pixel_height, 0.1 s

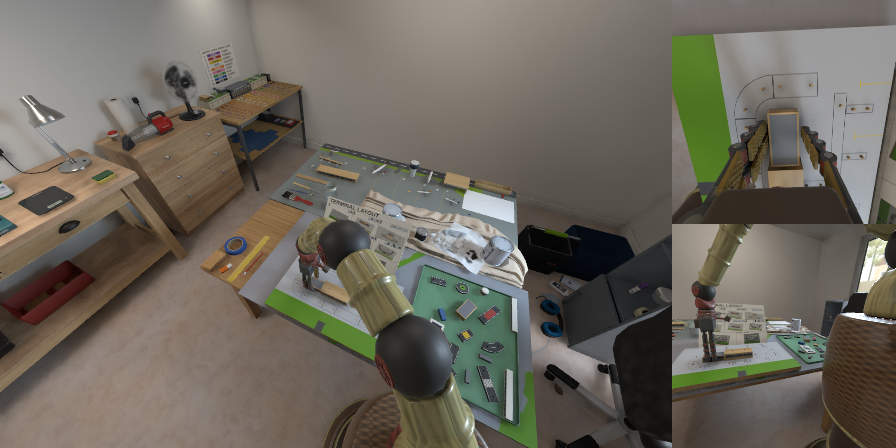R -103 987 551, 1 100 0, 44 0 90, 54. Base. Camera 1051, 0 74 68, 100 0 0

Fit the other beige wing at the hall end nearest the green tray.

R312279077 B500500500
